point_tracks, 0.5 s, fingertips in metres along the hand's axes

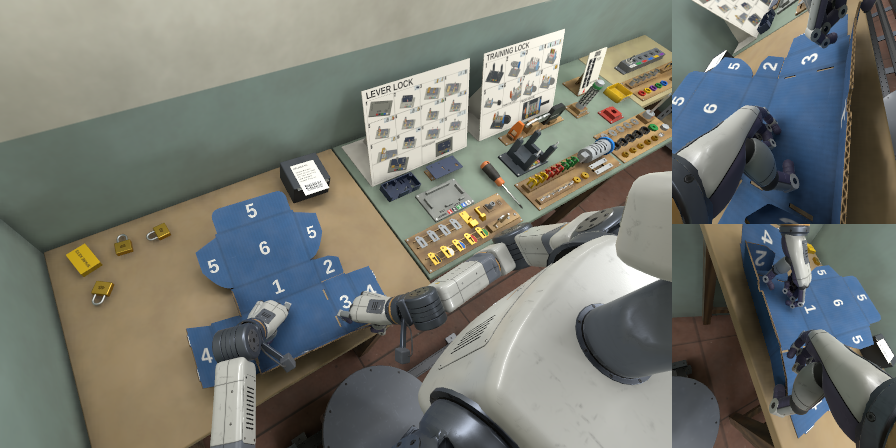R 62 254 917, -9 53 84, -94 -31 10, 29, tips 16 16 107, 16 77 108, 6 44 74, -10 40 66, -21 39 59. L -150 264 924, -10 53 84, -43 74 -52, 28, tips 16 -17 107, 16 -76 107, 6 -44 74, -10 -40 66, -21 -39 60. Base. Camera 934, 12 -52 -84
0: (367.6, 308.8, 0.816)
1: (369.2, 328.5, 0.914)
2: (350.5, 321.7, 0.919)
3 thumb: (0.016, 0.016, 0.107)
4 index: (0.016, 0.077, 0.108)
5 middle: (0.006, 0.044, 0.074)
6 ring: (-0.010, 0.040, 0.066)
7 little: (-0.021, 0.039, 0.059)
10: (272.8, 312.8, 0.823)
11: (270.1, 337.3, 0.911)
12: (279.9, 320.2, 0.936)
13 thumb: (0.016, -0.017, 0.107)
14 index: (0.016, -0.076, 0.107)
15 middle: (0.006, -0.044, 0.074)
16 ring: (-0.010, -0.040, 0.066)
17 little: (-0.021, -0.039, 0.060)
base: (0.000, 0.000, 0.000)

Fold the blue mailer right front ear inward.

0: (351.2, 290.1, 0.825)
1: (350.3, 309.3, 0.927)
2: (331.6, 307.0, 0.922)
3 thumb: (0.016, 0.017, 0.106)
10: (272.8, 315.0, 0.834)
11: (270.4, 339.4, 0.922)
12: (280.4, 322.2, 0.948)
13 thumb: (0.016, -0.016, 0.107)
14 index: (0.015, -0.077, 0.109)
